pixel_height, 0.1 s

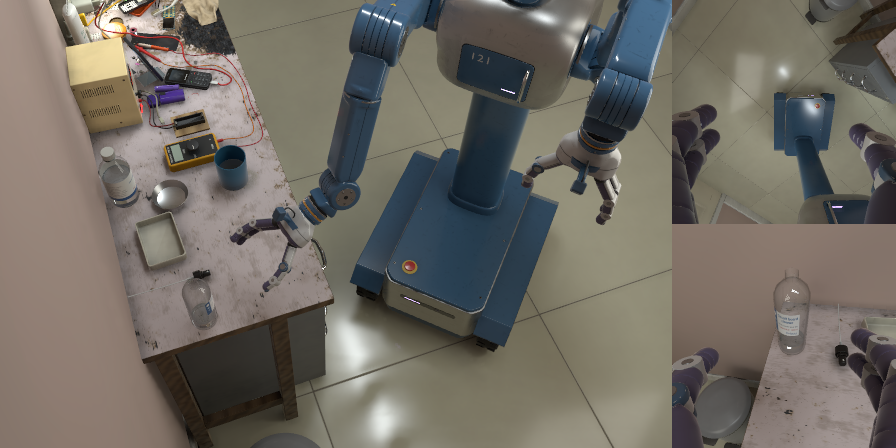R -161 1343 765, -75 47 -46, -52 0 85, 113, tips 0 -66 146, 12 64 147, -12 64 147. L 384 999 692, -3 100 1, -89 -3 45, 113, tips 0 66 146, 12 -64 147, -12 -64 147. Camera 1507, 1 84 54, 100 -1 0

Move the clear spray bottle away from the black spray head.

R245264152499498501486t500507499i500490499m500490499 L553201487501509511485t500493499i500511499m500511499
